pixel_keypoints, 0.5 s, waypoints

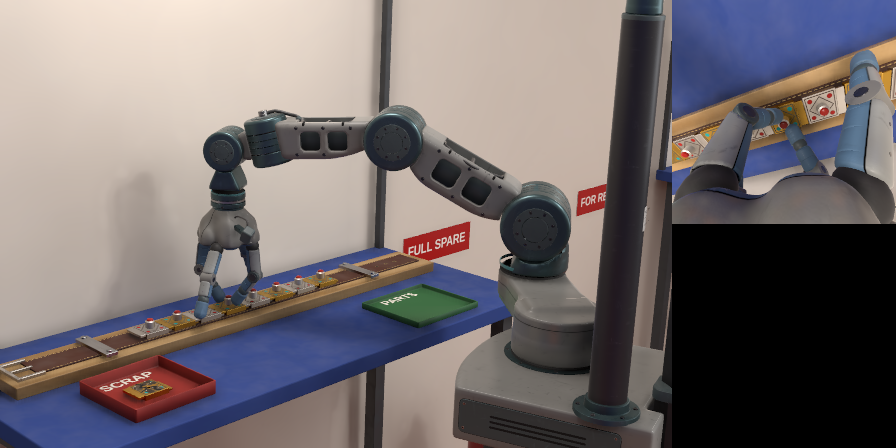R -188 123 1965, -2 96 27, -94 -11 33, 12, tips 0 -15 158, 108 0 150, 0 16 157, -109 0 150. Base. Camera 703, 2 -96 -27

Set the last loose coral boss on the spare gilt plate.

R392506500402606500383602501t500497500i499500500m500503500r500500500 B500500500
